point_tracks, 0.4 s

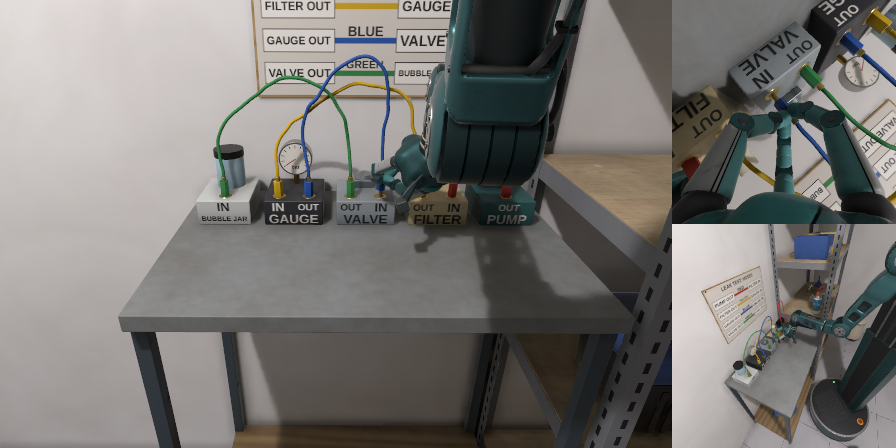R 94 -81 827, -42 16 89, -42 -91 -3, 1, tips 0 1 147, 11 7 153, -11 6 152. Base. Camera 384, 0 -90 -45
0: (425.5, 160.0, 0.720)
1: (388.7, 184.2, 0.827)
2: (383.8, 173.6, 0.827)
3: (0.000, 0.001, 0.147)
4: (0.011, 0.007, 0.153)
5: (-0.011, 0.006, 0.152)
base: (0.000, 0.000, 0.000)

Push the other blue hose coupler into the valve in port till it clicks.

0: (424.9, 161.5, 0.722)
1: (389.2, 187.3, 0.830)
2: (382.6, 173.0, 0.829)
3: (0.000, 0.008, 0.143)
4: (-0.013, -0.007, 0.135)
5: (0.012, -0.007, 0.136)
